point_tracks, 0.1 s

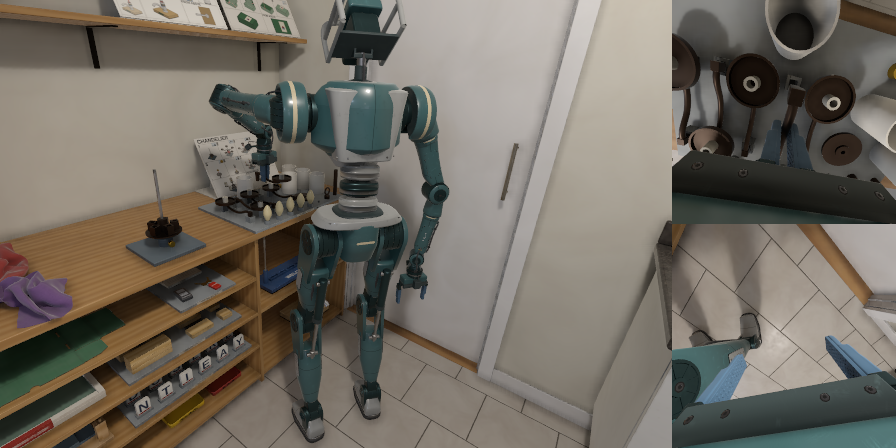R 329 329 1614, -4 91 41, 95 -9 30, 110. L -320 -206 1644, -5 91 41, 60 -30 74, 10. Base. Camera 1421, 5 -91 -41
0: (412.8, 274.1, 1.565)
1: (396.0, 299.5, 1.594)
2: (422.0, 295.1, 1.633)
10: (263.3, 151.1, 1.595)
11: (266.6, 176.8, 1.655)
12: (261.7, 178.2, 1.633)
base: (0.000, 0.000, 0.000)

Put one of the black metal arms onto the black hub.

0: (412.6, 274.1, 1.564)
1: (395.9, 299.4, 1.594)
2: (422.0, 295.0, 1.633)
10: (263.0, 151.1, 1.594)
11: (265.6, 177.0, 1.651)
12: (262.3, 178.0, 1.636)
base: (-0.004, 0.012, 0.047)
